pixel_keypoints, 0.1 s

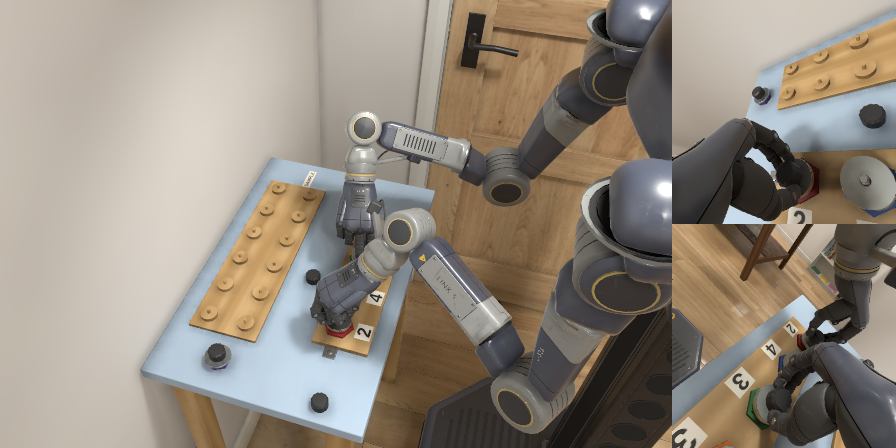R 57 44 1181, 0 70 72, -8 72 -69, 23, tips 15 27 124, 24 65 125, 6 66 125, -9 40 61, -21 40 55. L 6 163 1073, 2 70 72, 97 -18 15, 22, tips 15 -28 124, 24 -66 125, 6 -66 125, -9 -40 60, -20 -39 55. Base. Camera 935, 0 -70 -72

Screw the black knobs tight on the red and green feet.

R529467500530524495524538506t501510498i499496499m500495498r500500498l501501499 L503568500510633495495629505t500490497i499505499m500504499r500500498l500500498 B500500500
